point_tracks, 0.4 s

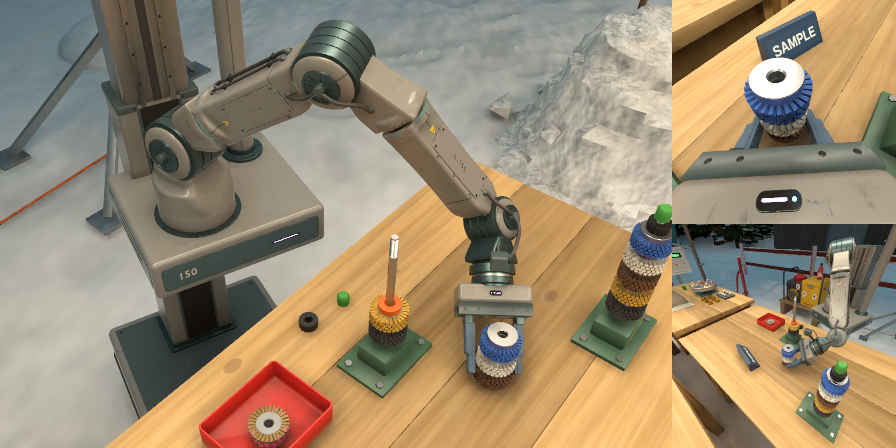R 236 213 1031, -3 97 -23, -100 -3 3, 57. Camera 869, 0 -75 -67
0: (491.4, 285.3, 1.058)
1: (518.6, 365.9, 1.030)
2: (466.9, 364.1, 1.032)

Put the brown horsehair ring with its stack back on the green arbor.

0: (489.6, 250.8, 1.014)
1: (516.2, 334.0, 0.986)
2: (465.5, 332.3, 0.988)
